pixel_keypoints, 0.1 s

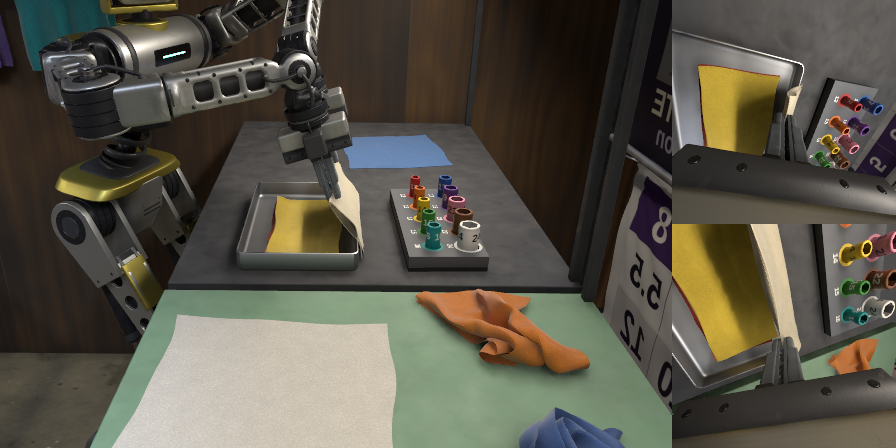R -6 -54 1050, 28 87 40, 96 -26 -11, 2. L -10 -129 1215, 29 87 41, 96 -27 -11, 2. Base. Camera 507, 1 -91 -42

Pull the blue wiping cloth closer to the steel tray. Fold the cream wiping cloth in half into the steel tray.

R463360503478462504494454503 L466317503493402503479408503 B500500500
